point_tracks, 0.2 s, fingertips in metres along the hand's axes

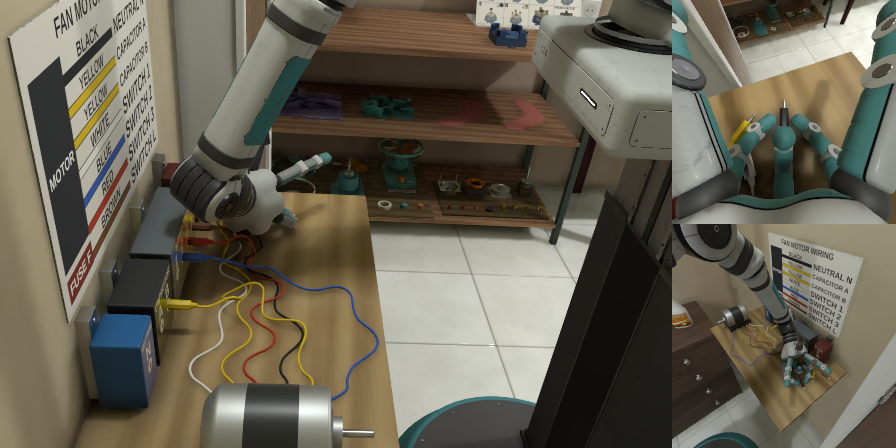R -103 -28 1046, 24 7 97, 35 92 -16, 89, tips 0 -119 127, 112 -36 129, 11 14 146, 12 -17 93, -17 -6 146. Base. Camera 556, 7 -84 -53
0: (244.6, 198.1, 0.930)
1: (261.5, 175.7, 1.055)
2: (283.7, 236.6, 1.038)
3 thumb: (0.000, -0.119, 0.127)
4 index: (0.112, -0.036, 0.129)
5 middle: (0.011, 0.014, 0.146)
6 ring: (0.012, -0.017, 0.093)
7 little: (-0.017, -0.006, 0.146)
base: (0.000, 0.000, 0.000)

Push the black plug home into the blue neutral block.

0: (244.7, 199.0, 0.931)
1: (261.6, 177.2, 1.056)
2: (283.4, 237.2, 1.039)
5 middle: (0.010, 0.013, 0.147)
7 little: (-0.018, -0.006, 0.147)
